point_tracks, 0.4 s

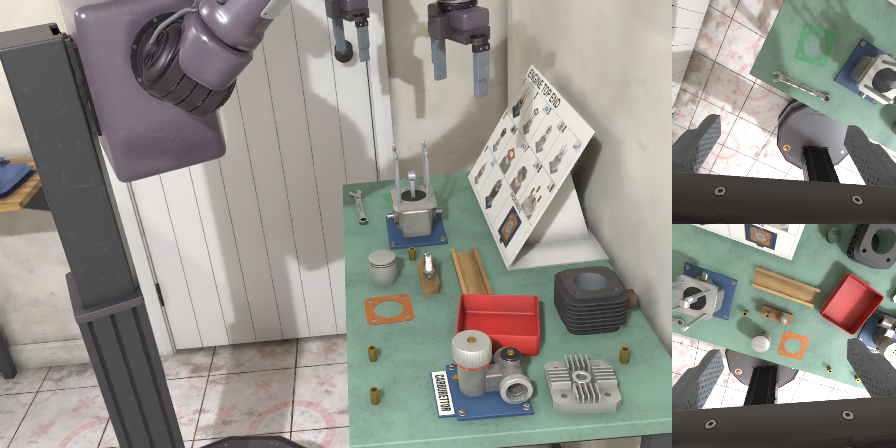R 204 -237 1188, 11 88 47, 41 39 -82, 110. L 35 -377 1564, 11 88 47, 41 39 -83, 110. Base. Camera 755, -11 -88 -47
0: (456.2, 5.2, 1.132)
1: (437.9, 70.8, 1.242)
2: (481.4, 88.7, 1.134)
10: (345.2, -7.8, 1.508)
11: (364.4, 54.9, 1.510)
12: (338.8, 43.4, 1.618)
base: (0.000, 0.000, 0.000)

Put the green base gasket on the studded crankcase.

0: (455.1, 4.5, 1.137)
1: (437.0, 70.1, 1.247)
2: (480.3, 87.5, 1.140)
10: (344.9, -7.2, 1.515)
11: (364.0, 55.2, 1.517)
12: (338.5, 44.0, 1.624)
base: (0.000, 0.001, 0.001)
